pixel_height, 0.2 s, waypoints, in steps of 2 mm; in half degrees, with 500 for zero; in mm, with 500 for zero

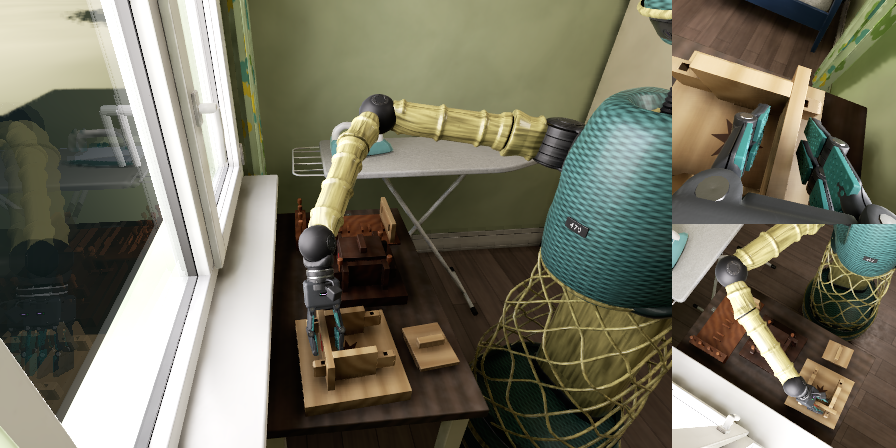R -17 719 590, 10 82 -56, -98 0 -17, 45. Camera 1557, 0 55 83, 100 -1 0

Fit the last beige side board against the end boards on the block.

R326332436500501500500
